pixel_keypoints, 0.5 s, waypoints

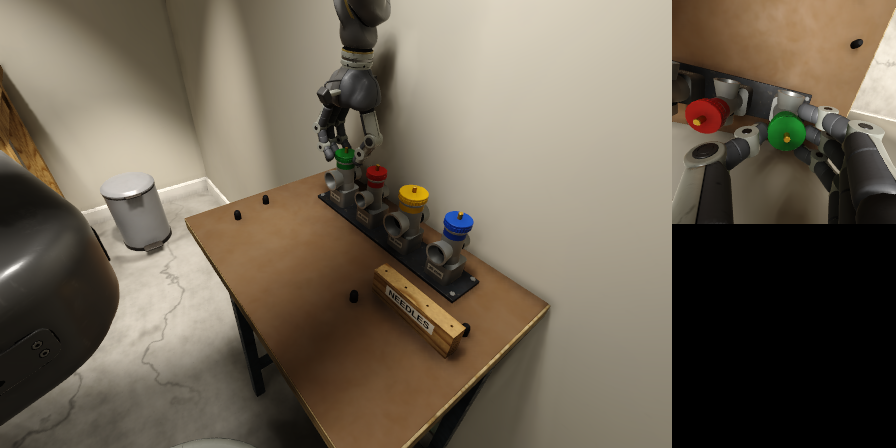R 26 -159 735, -7 80 60, -74 -44 50, 43, tips 0 -31 176, 30 25 177, 0 35 178, -30 26 177. Camera 458, 3 -79 -61

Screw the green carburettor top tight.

R514309493507399495511384502t500503500i500503500m500491499r500503501
